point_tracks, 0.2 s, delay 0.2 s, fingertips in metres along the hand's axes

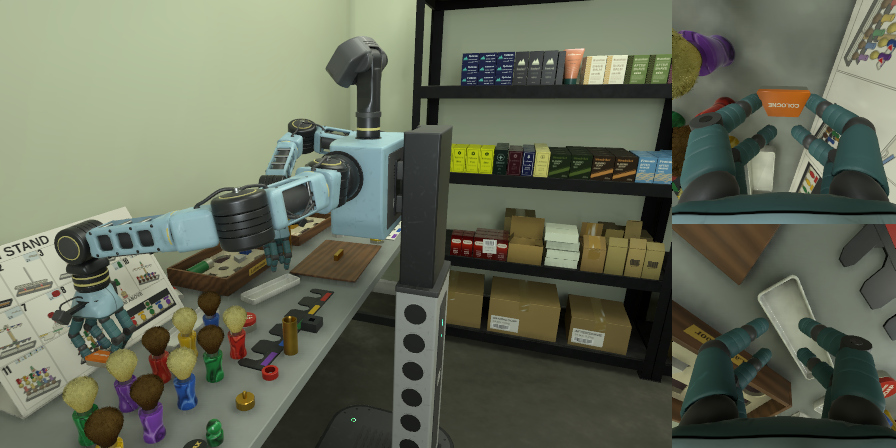R -166 111 1257, 1 95 31, 39 28 -88, 29, tips 19 -23 131, 19 22 131, -19 22 131, -19 -22 131. L -443 242 853, 3 95 30, -97 -4 22, 40, tips 19 28 131, 19 -28 131, -19 -15 129, -19 16 129. Base. Camera 553, -1 -95 -30
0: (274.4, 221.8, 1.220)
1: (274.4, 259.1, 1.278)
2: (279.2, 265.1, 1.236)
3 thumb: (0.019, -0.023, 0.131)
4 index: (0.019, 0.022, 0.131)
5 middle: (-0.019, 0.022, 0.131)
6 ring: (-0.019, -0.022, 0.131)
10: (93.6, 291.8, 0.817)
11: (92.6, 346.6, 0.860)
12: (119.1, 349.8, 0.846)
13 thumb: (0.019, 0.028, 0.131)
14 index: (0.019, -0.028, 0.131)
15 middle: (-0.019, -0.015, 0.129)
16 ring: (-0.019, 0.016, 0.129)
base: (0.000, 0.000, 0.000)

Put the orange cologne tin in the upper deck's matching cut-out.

0: (274.4, 221.8, 1.220)
1: (274.4, 259.1, 1.278)
2: (279.2, 265.1, 1.235)
10: (93.3, 285.5, 0.812)
11: (94.5, 341.0, 0.854)
12: (114.7, 343.7, 0.844)
13 thumb: (0.019, 0.021, 0.130)
14 index: (0.019, -0.017, 0.129)
15 middle: (-0.019, -0.017, 0.130)
16 ring: (-0.019, 0.018, 0.130)
